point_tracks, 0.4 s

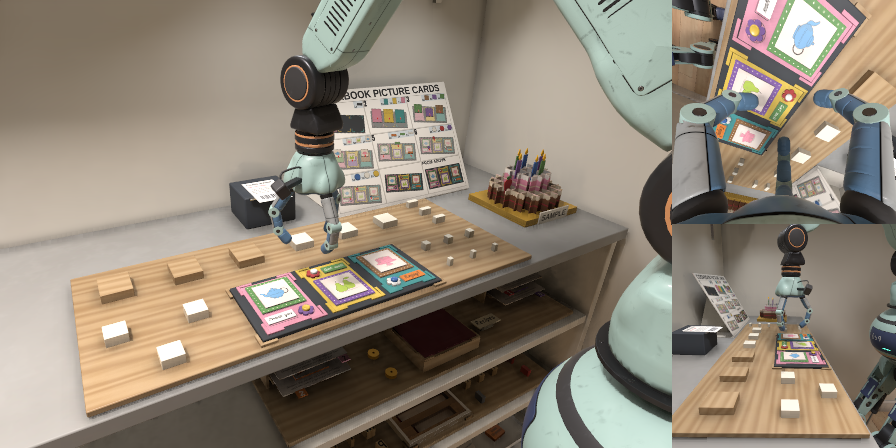R -36 21 763, -2 90 44, -50 -39 77, 71, tips 0 -40 142, 39 23 145, -39 23 145. Base. Camera 460, 2 -90 -44
0: (313.5, 167.3, 0.710)
1: (326.7, 247.6, 0.728)
2: (301.2, 225.0, 0.798)
3: (0.000, -0.040, 0.142)
4: (0.039, 0.023, 0.145)
5: (-0.039, 0.023, 0.145)
base: (0.000, 0.000, 0.000)

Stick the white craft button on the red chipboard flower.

0: (318.2, 149.4, 0.621)
1: (346.5, 252.5, 0.611)
2: (294.0, 208.2, 0.737)
3: (0.000, -0.082, 0.147)
4: (0.070, 0.041, 0.147)
5: (-0.071, 0.041, 0.147)
